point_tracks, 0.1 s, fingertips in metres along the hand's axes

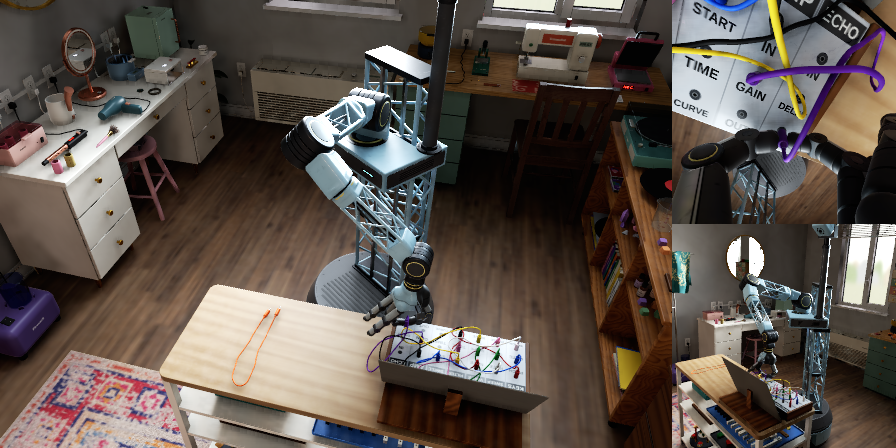R 224 322 1722, -5 78 62, -99 6 -16, 6, tips 0 -17 157, 30 121 160, 0 12 159, -30 121 160. Base. Camera 1410, 0 -77 -63
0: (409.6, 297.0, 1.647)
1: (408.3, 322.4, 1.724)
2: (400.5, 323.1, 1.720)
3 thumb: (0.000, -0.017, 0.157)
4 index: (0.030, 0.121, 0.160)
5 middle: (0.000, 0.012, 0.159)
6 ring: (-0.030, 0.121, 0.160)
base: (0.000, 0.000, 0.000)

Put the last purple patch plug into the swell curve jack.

0: (409.6, 296.7, 1.647)
1: (407.4, 322.2, 1.723)
2: (401.4, 322.8, 1.720)
3 thumb: (0.000, 0.001, 0.146)
4 index: (0.030, 0.113, 0.166)
5 middle: (0.000, -0.015, 0.139)
6 ring: (-0.030, 0.113, 0.166)
